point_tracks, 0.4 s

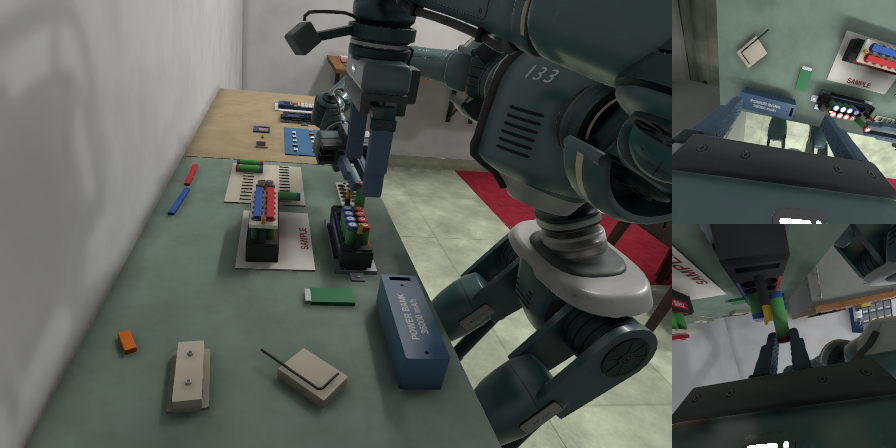R 45 -76 820, 30 76 -58, 92 -8 38, 17. L 31 -69 527, -11 88 46, -12 -47 87, 110. Base. Camera 417, 11 -88 -46
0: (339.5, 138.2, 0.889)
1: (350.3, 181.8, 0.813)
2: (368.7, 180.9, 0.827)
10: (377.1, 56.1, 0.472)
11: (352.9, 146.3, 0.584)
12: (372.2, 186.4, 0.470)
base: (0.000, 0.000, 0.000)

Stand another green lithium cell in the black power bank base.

0: (336.5, 141.0, 0.886)
1: (348.9, 184.9, 0.811)
2: (363.9, 184.1, 0.823)
